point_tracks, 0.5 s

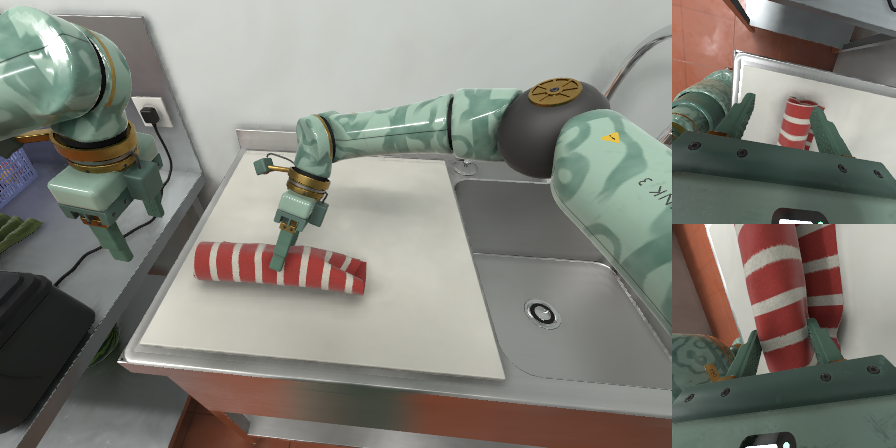R -93 55 522, -35 89 28, 9 -26 96, 56. L -269 7 408, -18 67 72, 11 -72 69, 70. Base. Head -10 46. Camera 480, 0 -70 -72
0: (303.6, 191.1, 0.489)
1: (275.4, 263.1, 0.486)
2: (286.9, 247.1, 0.559)
10: (104.6, 155.2, 0.321)
11: (155.2, 205.9, 0.439)
12: (118.0, 254.4, 0.377)
base: (0.000, 0.000, 0.000)
head: (-0.181, 0.799)

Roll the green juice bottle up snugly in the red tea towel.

0: (305.9, 192.2, 0.524)
1: (276.0, 258.1, 0.492)
2: (286.3, 253.6, 0.563)
10: (104.3, 155.3, 0.320)
11: (155.1, 206.0, 0.438)
12: (117.8, 254.6, 0.376)
head: (-0.179, 0.799)
